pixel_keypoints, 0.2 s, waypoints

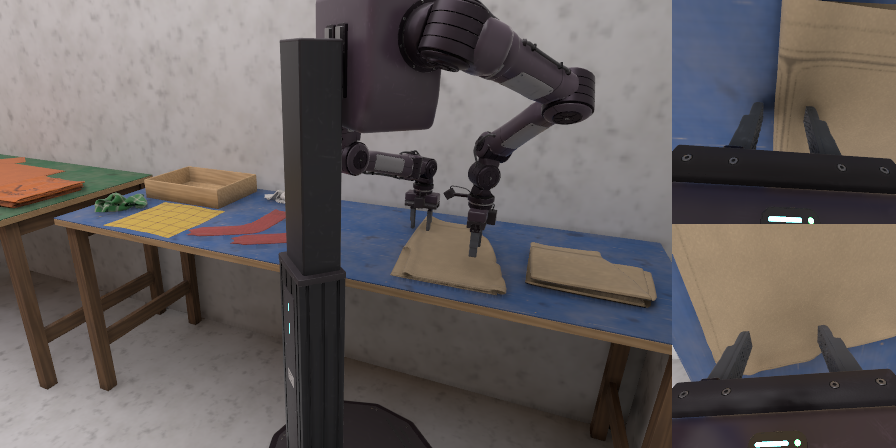R 389 65 1278, -1 94 35, 41 -31 86, 71. L 296 6 1597, 0 94 34, 90 15 -41, 44. Base. Camera 576, 0 -94 -35

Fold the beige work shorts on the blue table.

R642473500635542500639525500 L585452500591503501576499498 B500500500
